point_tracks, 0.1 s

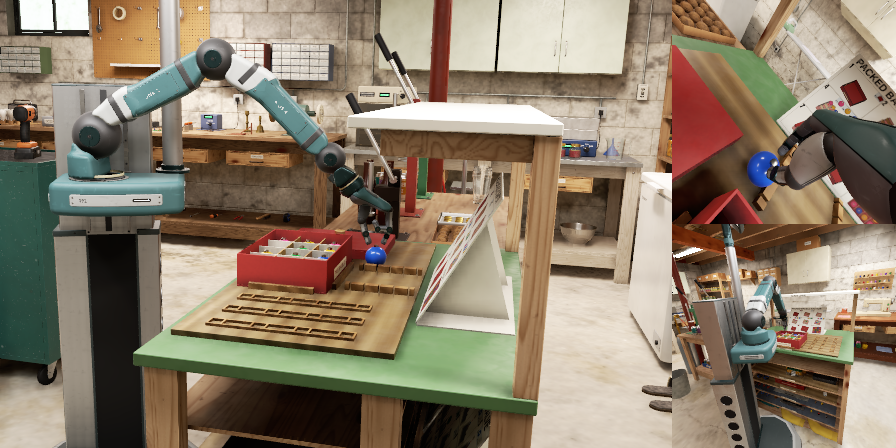R 101 38 1716, 1 98 20, 100 -1 1, 11, tips 15 28 125, 15 66 126, 7 44 74. Base. Camera 1308, 3 -98 -20
0: (375.4, 191.0, 1.692)
1: (369.0, 238.2, 1.716)
2: (381.5, 238.1, 1.716)
3: (0.015, 0.028, 0.125)
4: (0.015, 0.066, 0.126)
5: (0.007, 0.044, 0.074)
base: (0.000, 0.000, 0.000)

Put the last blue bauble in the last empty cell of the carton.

0: (375.5, 193.1, 1.693)
1: (370.9, 240.2, 1.718)
2: (379.7, 240.1, 1.718)
3: (0.015, 0.035, 0.125)
4: (0.015, 0.059, 0.126)
